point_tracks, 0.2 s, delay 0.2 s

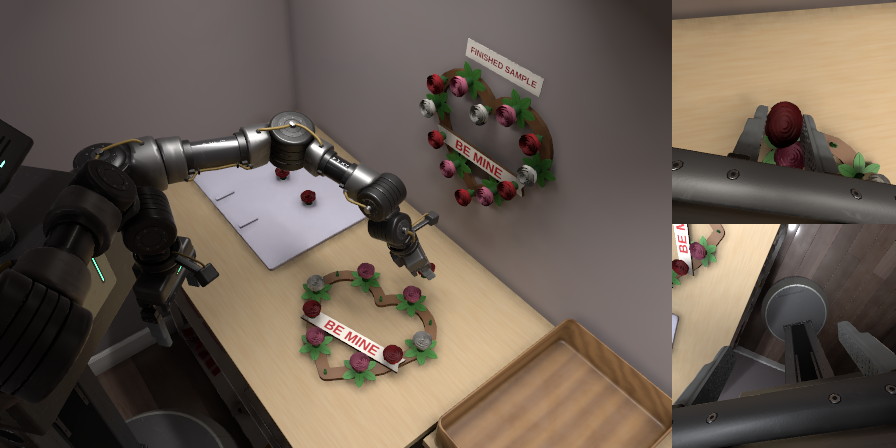R -257 139 940, 2 69 72, -22 71 -67, 110. L 219 107 1389, 50 49 72, 27 70 -66, 35. Base. Camera 1190, -2 -69 -72
0: (160.9, 260.6, 0.853)
1: (193.6, 276.9, 0.984)
2: (161.8, 341.2, 0.897)
10: (405.3, 244.0, 1.303)
11: (429.7, 275.6, 1.371)
12: (421.3, 258.7, 1.408)
base: (0.000, 0.000, 0.000)

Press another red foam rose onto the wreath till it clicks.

0: (160.8, 260.6, 0.853)
1: (193.6, 276.8, 0.984)
2: (161.8, 341.1, 0.897)
10: (410.7, 273.6, 1.258)
11: (435.1, 308.3, 1.319)
12: (429.9, 289.9, 1.356)
